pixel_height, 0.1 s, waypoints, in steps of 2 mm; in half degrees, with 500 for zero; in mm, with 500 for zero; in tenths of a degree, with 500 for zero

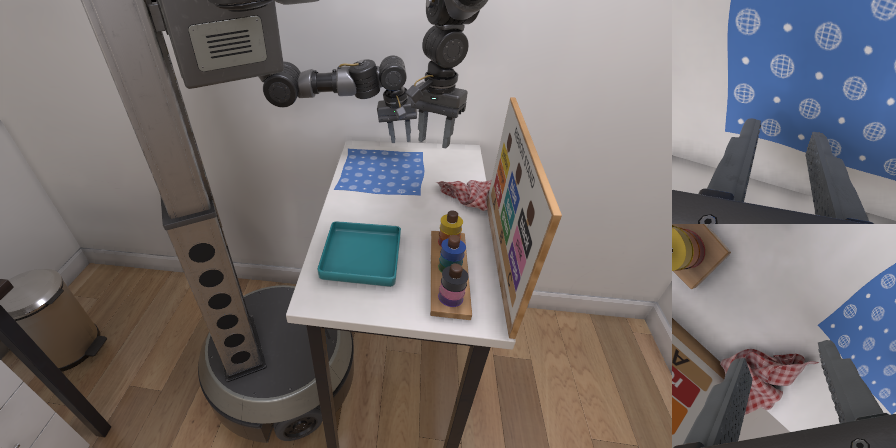R 206 457 860, -1 100 0, -79 0 61, 51. L 166 587 1123, 16 98 9, -97 14 19, 36. Base. Camera 1451, -4 63 77, 100 6 0

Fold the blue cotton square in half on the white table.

R426153466501479500495 L406138424499499505501 B501500500
